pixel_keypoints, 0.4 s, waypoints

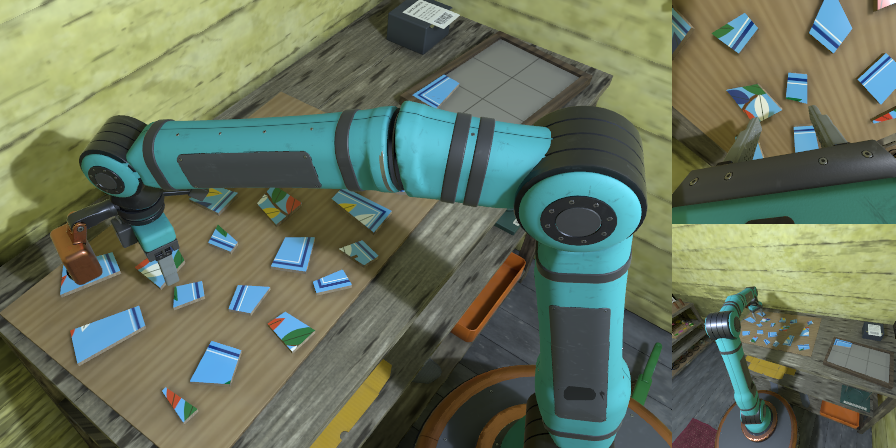R -275 57 961, 0 64 77, 55 64 -54, 67. Camera 856, 0 -65 -76

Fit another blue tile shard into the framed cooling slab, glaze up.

R243566466259605470277668467
